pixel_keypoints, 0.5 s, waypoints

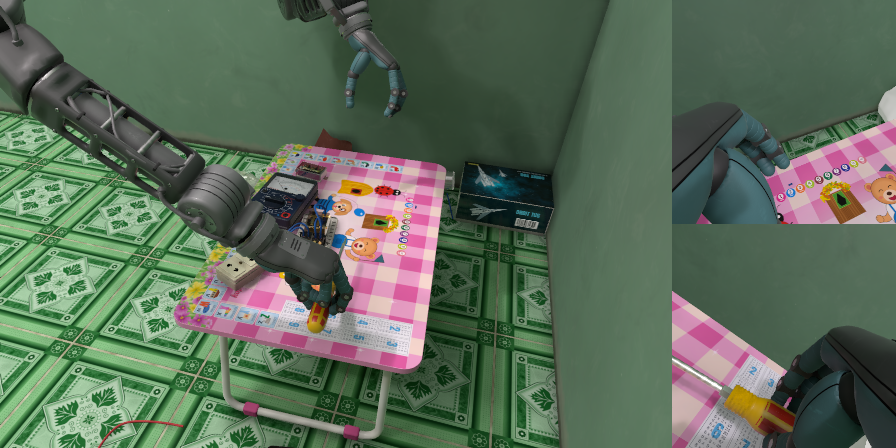R -21 115 772, 16 80 58, 97 -1 -25, 21, tips 15 29 124, 23 65 125, 5 65 125, -10 43 56. L 65 -228 1005, -20 95 25, -95 -25 19, 62, tips 15 -10 125, 21 -86 126, 4 -88 125, -12 -85 122. Base. Camera 924, 3 -79 -61

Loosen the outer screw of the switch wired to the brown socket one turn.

R436550489448643486465643491t503535484i499482494m500483493r499501500 L517288448484377460523392466t499499500i500503500m500506500r500502500 B500500500
